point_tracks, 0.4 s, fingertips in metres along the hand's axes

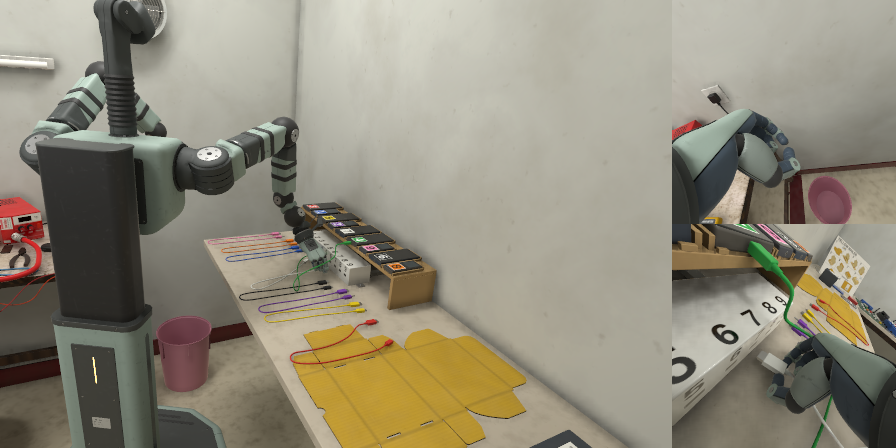R -46 156 1443, 17 88 45, 50 31 -81, 4, tips 15 27 90, 15 49 91, 5 37 53, -8 36 47. L -640 -174 1680, 25 71 66, 78 27 -57, 1, tips 15 -30 90, 15 -49 91, 6 -36 62, -8 -34 55. Base. Camera 647, 8 -94 -33
0: (314.0, 239.1, 1.390)
1: (319.4, 269.1, 1.453)
2: (322.8, 272.0, 1.433)
3 thumb: (0.015, 0.027, 0.090)
4 index: (0.015, 0.049, 0.091)
5 middle: (0.005, 0.037, 0.053)
6 ring: (-0.008, 0.036, 0.047)
10: (151.2, 152.0, 1.601)
11: (169.2, 178.1, 1.674)
12: (166.2, 177.0, 1.686)
13 thumb: (0.015, -0.030, 0.090)
14 index: (0.015, -0.049, 0.091)
15 middle: (0.006, -0.036, 0.062)
16 ring: (-0.008, -0.034, 0.055)
base: (0.000, 0.000, 0.000)

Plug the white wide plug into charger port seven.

0: (313.2, 238.7, 1.389)
1: (319.9, 268.9, 1.450)
2: (322.6, 271.4, 1.434)
3 thumb: (0.017, 0.042, 0.082)
4 index: (0.019, 0.035, 0.082)
10: (151.1, 152.0, 1.601)
11: (169.1, 178.1, 1.674)
12: (166.2, 177.0, 1.686)
16 ring: (-0.008, -0.033, 0.055)
